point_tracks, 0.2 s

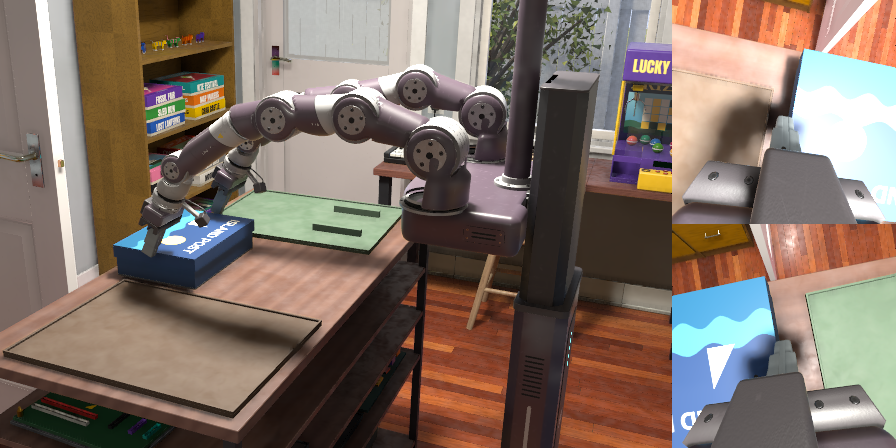R -309 -40 1999, -43 77 47, 38 -32 87, 0. L -420 57 1732, -40 80 45, 37 -31 88, 0. Base. Camera 738, 2 -94 -34
0: (233.3, 170.5, 1.942)
1: (214.5, 208.8, 1.990)
2: (218.5, 206.4, 2.007)
10: (164.7, 205.1, 1.679)
11: (151.5, 246.8, 1.741)
12: (146.3, 249.7, 1.724)
base: (0.000, 0.000, 0.000)

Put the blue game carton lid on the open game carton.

0: (232.7, 172.7, 1.942)
1: (213.8, 211.0, 1.989)
2: (217.7, 208.7, 2.007)
10: (165.6, 206.9, 1.682)
11: (152.8, 248.4, 1.746)
12: (147.6, 251.4, 1.728)
